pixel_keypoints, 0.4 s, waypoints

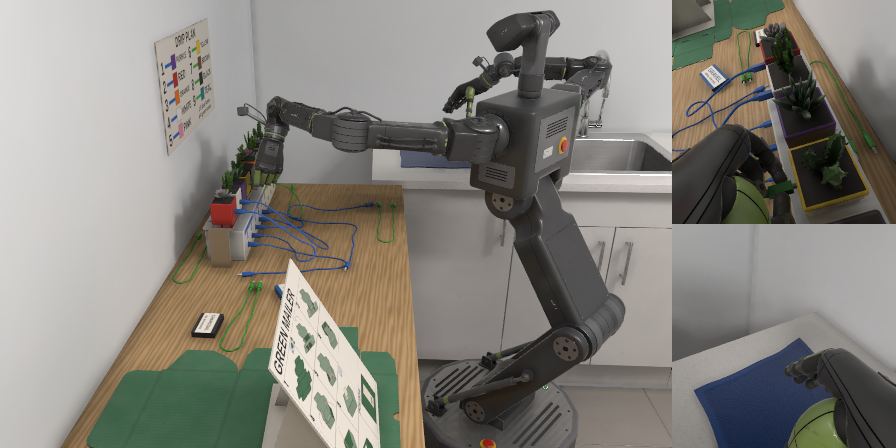R 424 -390 2226, -36 92 18, -52 -35 78, 96, tips 15 -12 123, 21 106 124, 4 106 125, -13 107 122, -28 104 102. L -227 -105 1770, -35 77 53, -6 -59 81, 0, tips 14 -36 105, 18 -57 108, 7 -45 63, -10 -43 56, -22 -42 51. Base. Camera 764, -1 -91 -41

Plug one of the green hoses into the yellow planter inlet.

R632283500629338500608327500t500500500i500500500 L427387500414437500414443500t506479486i505522484m500500500r500500500l500500500 B500500500
